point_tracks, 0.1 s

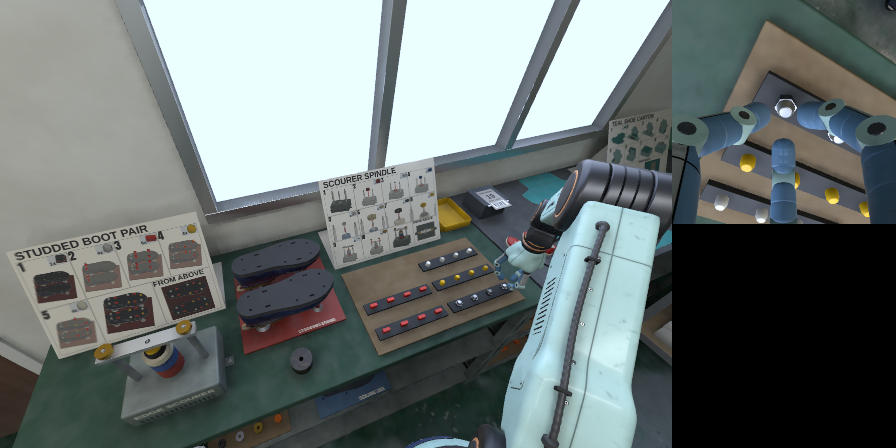R 523 168 855, 0 73 68, -94 23 -25, 23, tips 0 -20 147, 17 9 147, -17 9 147. Base. Camera 767, 0 -73 -68
0: (526.8, 252.5, 0.773)
1: (513.7, 276.7, 0.861)
2: (502.6, 280.7, 0.850)
3: (0.000, -0.020, 0.147)
4: (0.017, 0.009, 0.147)
5: (-0.017, 0.009, 0.147)
base: (0.000, 0.000, 0.000)

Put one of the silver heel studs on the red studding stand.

0: (525.8, 254.0, 0.776)
1: (512.9, 278.0, 0.863)
2: (501.7, 282.0, 0.852)
3: (0.000, -0.019, 0.146)
4: (0.017, 0.010, 0.147)
5: (-0.017, 0.010, 0.147)
